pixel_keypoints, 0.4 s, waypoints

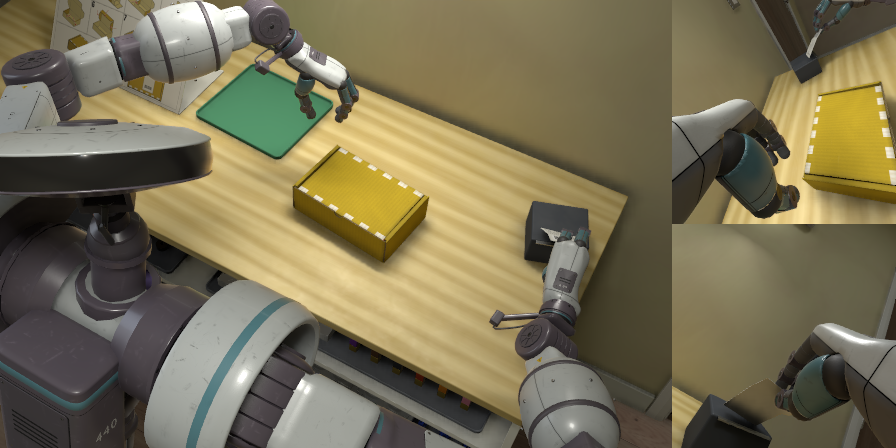R 454 44 1566, 35 -29 89, 24 -89 -38, 0, tips 21 53 152, 30 69 154, 6 68 155. L -23 -243 1741, 1 63 77, -100 -3 4, 40, tips 21 -27 153, 30 -88 154, 5 -88 155. Base. Camera 2206, 3 -63 -78

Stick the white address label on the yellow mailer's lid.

R725562493729537494733523494t501510497i500492497m500494497 L487267499475331500502332499t500500500i500500500m500501500 B500500500
